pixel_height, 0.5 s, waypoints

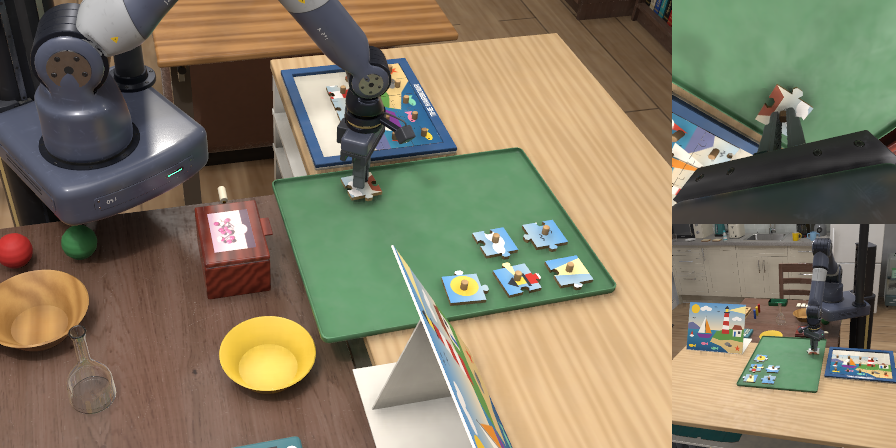R 78 975 1229, 0 100 0, -35 0 -94, 10. Base. Camera 1011, 2 66 75, 100 -3 0

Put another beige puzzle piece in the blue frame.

R355140075500500500490 B500500500
